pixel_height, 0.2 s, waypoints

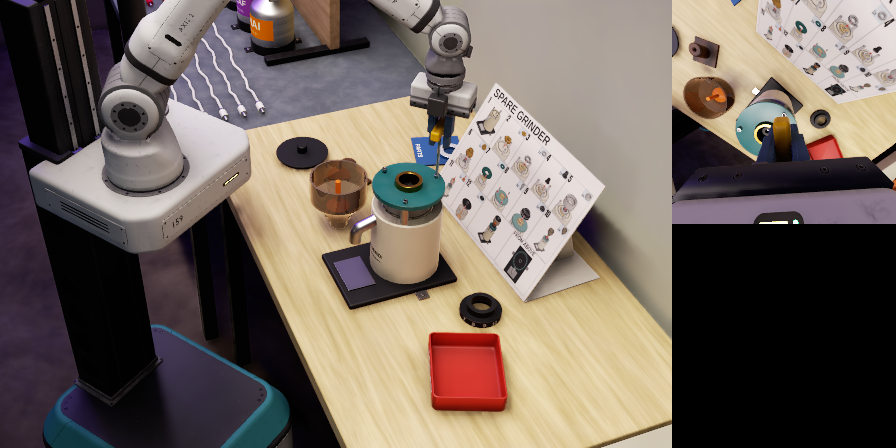R 194 1044 1480, 0 100 0, 92 0 -39, 16. Base. Camera 1343, 0 64 76, 100 0 0

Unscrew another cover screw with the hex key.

R438139298500444500484 B500500500
